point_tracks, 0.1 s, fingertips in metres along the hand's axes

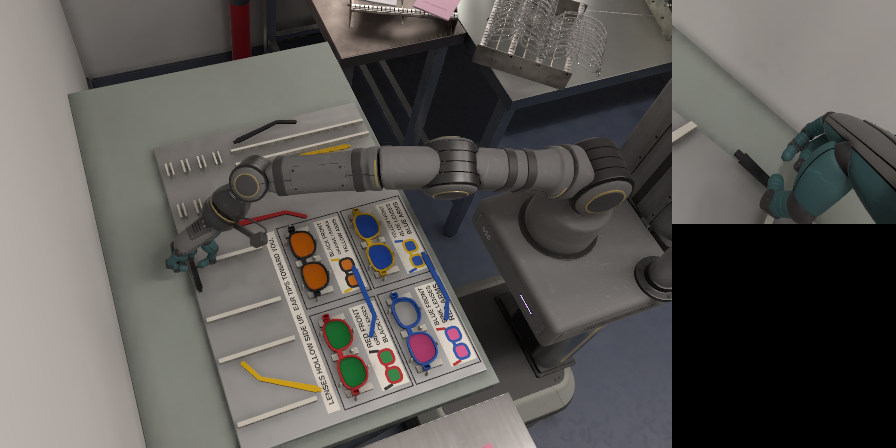R -252 78 1152, -13 65 75, -92 20 -33, 9, tips 14 24 91, 15 55 91, 5 36 62. Base. Camera 1088, 9 -52 -85
0: (189.7, 223.4, 1.062)
1: (200.3, 265.6, 1.157)
2: (183.9, 269.2, 1.147)
3 thumb: (0.014, 0.024, 0.091)
4 index: (0.015, 0.055, 0.091)
5 middle: (0.005, 0.036, 0.062)
base: (0.000, 0.000, 0.000)

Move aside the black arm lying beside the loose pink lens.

0: (191.3, 230.9, 1.078)
1: (200.8, 271.8, 1.173)
2: (184.8, 275.3, 1.163)
4 index: (0.014, 0.055, 0.092)
